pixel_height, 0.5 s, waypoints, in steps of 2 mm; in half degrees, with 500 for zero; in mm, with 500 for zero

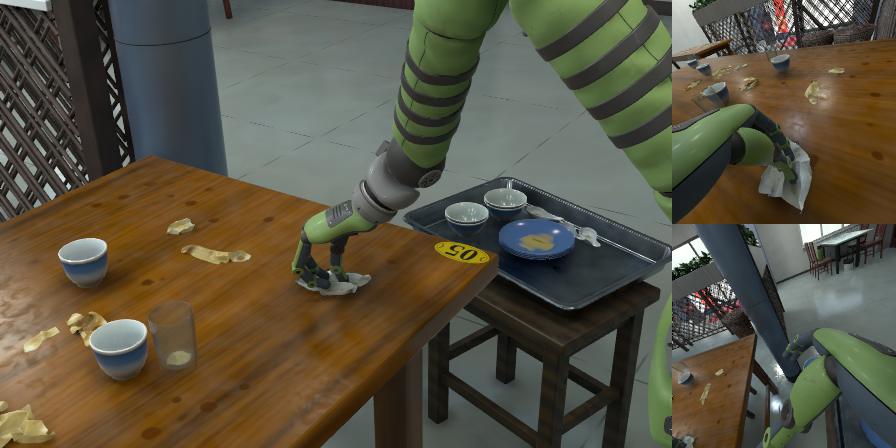R 263 379 1427, -59 66 -46, -55 8 83, 118, tips 15 -28 141, 23 110 144, 6 110 144. L -34 640 1052, -4 96 28, 99 0 13, 11, tips 15 -28 146, 23 -54 144, 6 -54 143. Camera 1407, -2 47 88, 100 5 0

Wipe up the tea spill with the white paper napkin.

R498025514500500500500 L322276382500500500501t500500500i500500500m501500500
